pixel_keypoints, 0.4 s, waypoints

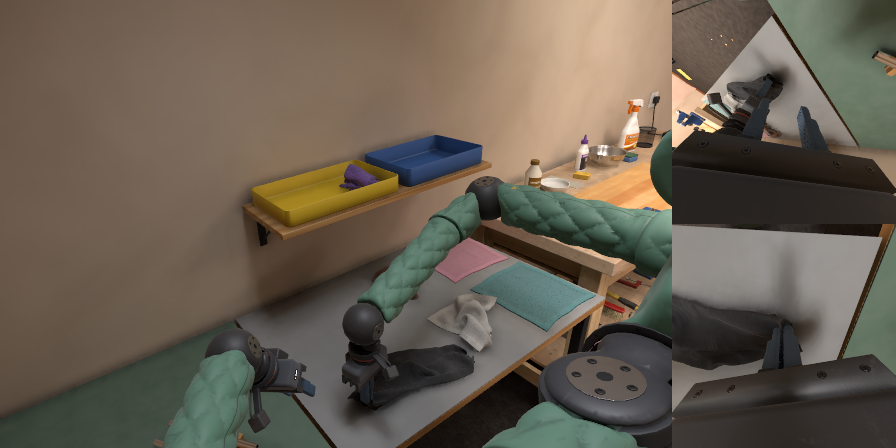R 72 399 1021, 7 90 43, -64 37 -67, 3. L -72 321 852, 44 53 73, -89 14 43, 40. Camera 856, -6 -90 -43

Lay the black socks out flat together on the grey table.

R528701498532754501526767495 L428719500
